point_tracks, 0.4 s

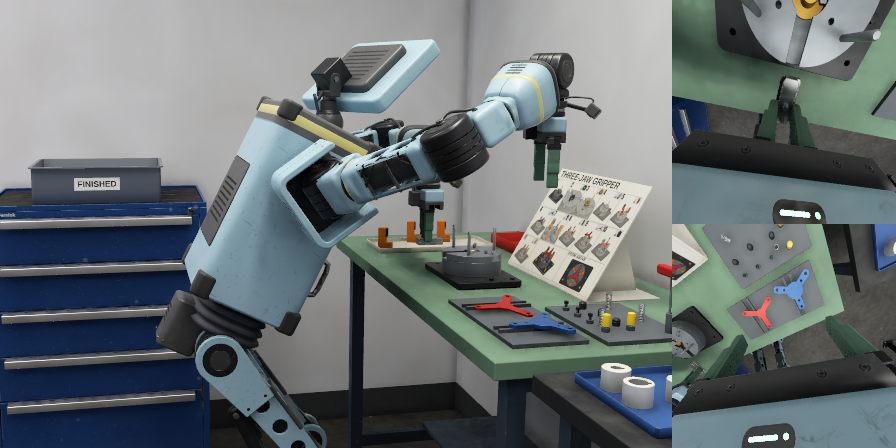R 413 -91 1638, 0 99 17, -3 17 -99, 110. L 226 29 2084, -1 99 17, 23 16 -96, 18. Base. Camera 487, 1 -99 -17
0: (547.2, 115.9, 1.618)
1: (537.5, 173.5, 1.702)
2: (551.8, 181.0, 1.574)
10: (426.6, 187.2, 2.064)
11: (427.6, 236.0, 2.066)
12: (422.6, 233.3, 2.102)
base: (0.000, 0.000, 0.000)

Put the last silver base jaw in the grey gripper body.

0: (547.1, 115.7, 1.618)
1: (537.3, 173.4, 1.702)
2: (551.7, 180.9, 1.574)
10: (426.0, 201.9, 2.071)
11: (426.6, 250.2, 2.077)
12: (422.8, 248.0, 2.104)
